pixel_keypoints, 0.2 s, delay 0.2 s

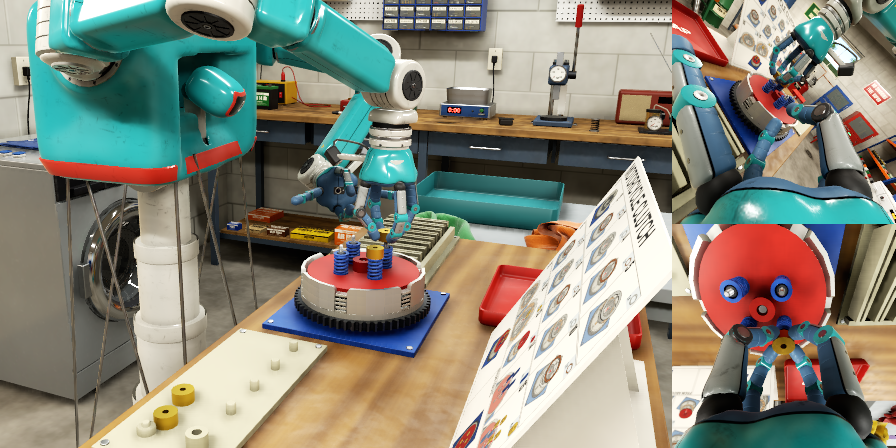R 73 12 940, -2 96 27, 93 -8 37, 20, tips 0 -16 122, 16 0 122, 0 17 122, -17 0 122. L 24 -41 1096, 27 26 -93, 3 -96 -26, 12, tips 0 13 123, 96 0 109, 0 -13 123, -93 0 111. Base. Camera 1242, 2 -96 -28

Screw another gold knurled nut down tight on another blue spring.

R552400502540521505555519499t500508497i492499497m500489495r510499495 L495441500513451501513474499t500500500i500500500m500500500r497500497 B500500500
